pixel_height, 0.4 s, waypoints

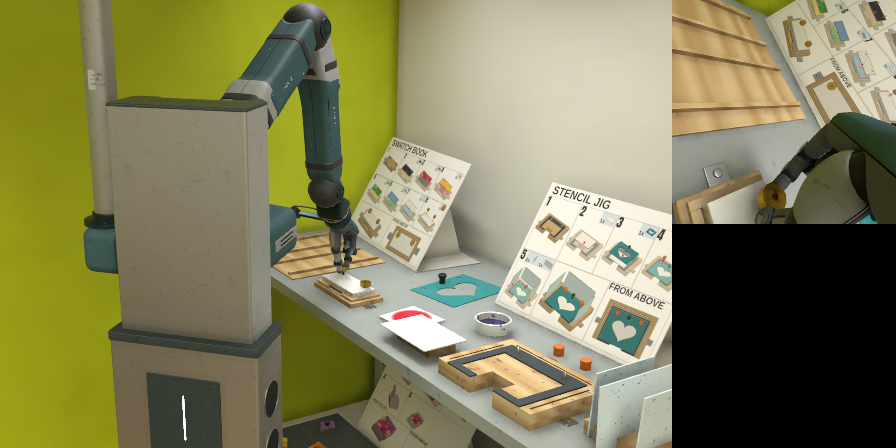R 20 635 1884, 0 100 0, 48 0 88, 10, tips 15 28 124, 15 62 125, 6 45 63. Base. Camera 683, 0 27 96, 100 0 0

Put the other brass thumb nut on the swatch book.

R343266044501502500490t501510498i502490497m500500500 B500500501
